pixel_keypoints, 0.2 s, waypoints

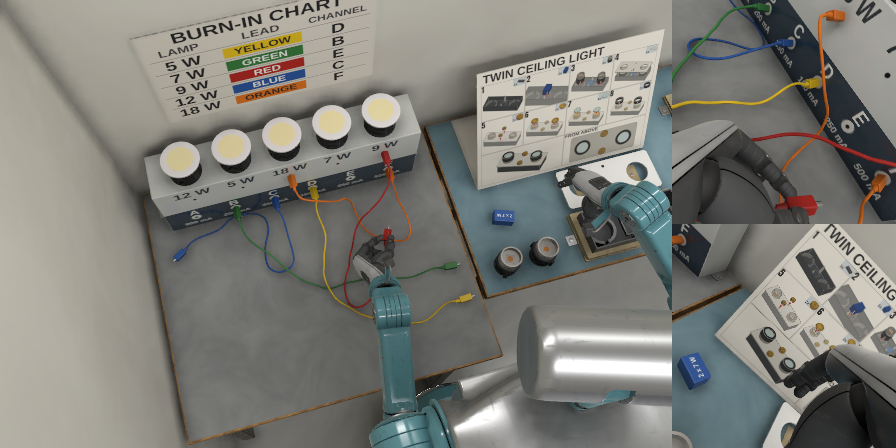R 500 -36 1392, 3 43 90, -27 -87 42, 96, tips 15 -12 123, 21 106 124, 4 106 125. L 107 35 1460, 47 -63 63, 81 1 -59, 2, tips 16 -35 123, 16 -59 124, 7 -45 63. Base. Camera 1445, -1 -36 -93

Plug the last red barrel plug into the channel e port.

R755432500749509501726438500 L518562506540504509533505506t502488496i502513495m500500500 B500500500
